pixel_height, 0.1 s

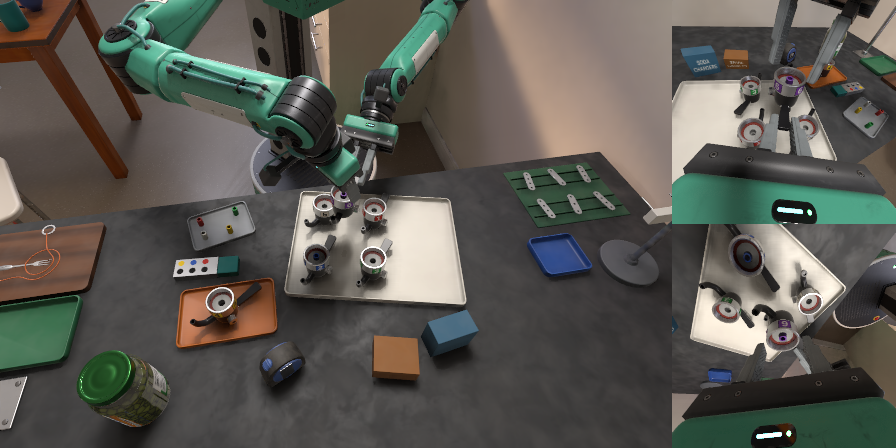R 13 490 467, 27 93 25, -65 -1 76, 54. L 41 538 536, -31 49 -82, -93 0 36, 17. Camera 655, 0 79 61, 100 0 0

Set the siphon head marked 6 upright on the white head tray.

R342185164500500500506 L355176117500500500483
